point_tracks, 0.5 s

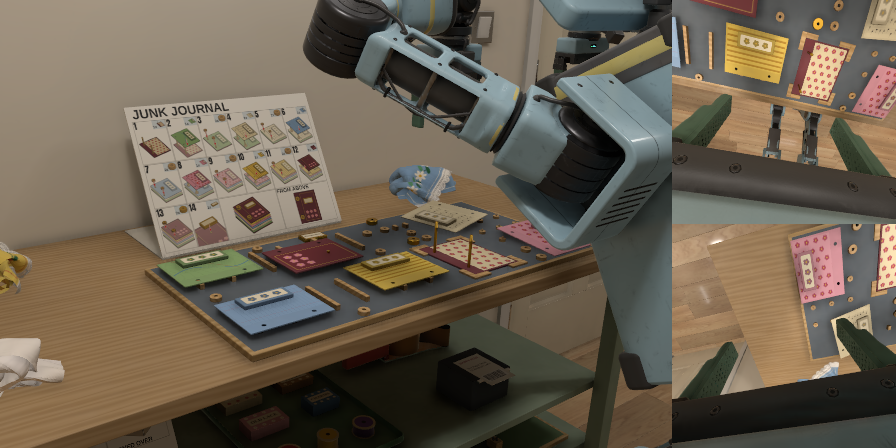R 491 -257 1500, -3 95 32, -81 17 -57, 110. L 185 -183 1254, -2 95 32, 81 -17 57, 110. Base. Camera 514, 3 -95 -32
0: (583.0, 37.2, 1.462)
1: (594.4, 95.3, 1.537)
2: (555.0, 99.9, 1.463)
10: (448.5, 44.0, 1.216)
11: (469.9, 112.7, 1.291)
12: (415.0, 119.3, 1.217)
base: (0.000, 0.000, 0.000)

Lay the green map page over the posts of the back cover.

10: (421.1, 57.3, 1.221)
11: (430.2, 126.3, 1.281)
12: (402.9, 130.8, 1.238)
